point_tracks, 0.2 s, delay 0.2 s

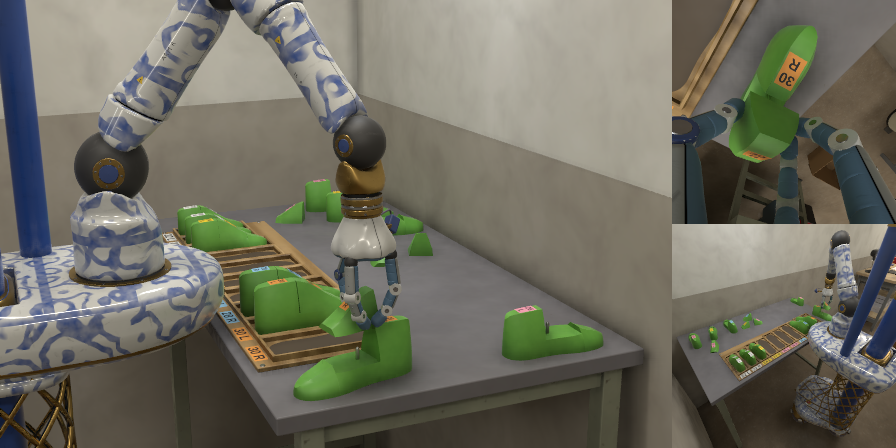R 44 131 1367, 4 97 22, 50 17 -85, 36, tips 0 -48 148, 10 11 149, -9 12 148. Base. Camera 1456, -2 -96 -27
0: (362.1, 233.3, 1.340)
1: (355.0, 309.1, 1.391)
2: (375.6, 319.0, 1.343)
3: (0.000, -0.048, 0.148)
4: (0.010, 0.011, 0.149)
5: (-0.009, 0.012, 0.148)
base: (0.000, 0.000, 0.000)

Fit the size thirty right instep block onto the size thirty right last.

0: (361.6, 253.2, 1.351)
1: (357.4, 329.2, 1.395)
2: (372.3, 336.8, 1.360)
3: (0.000, -0.025, 0.143)
4: (0.005, -0.003, 0.143)
5: (-0.004, -0.003, 0.142)
